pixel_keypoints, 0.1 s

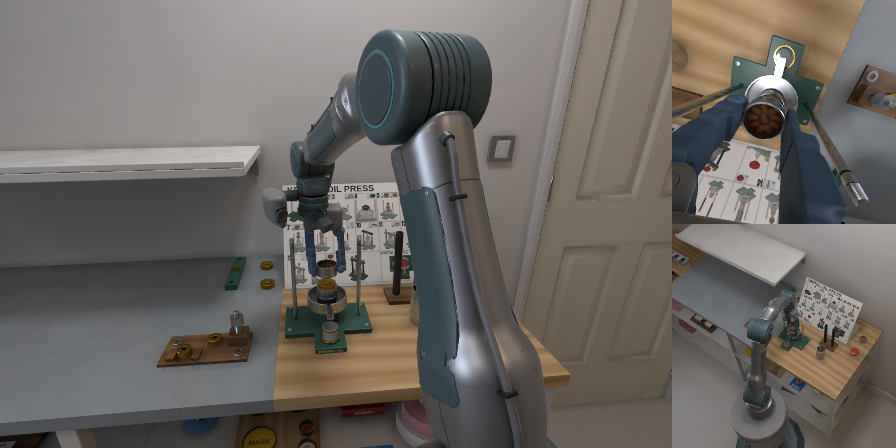R -44 102 792, 2 94 34, -100 5 -8, 46. Base. Camera 515, -1 -94 -35

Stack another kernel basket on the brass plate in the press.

R476490506491563506466565507 B500500500
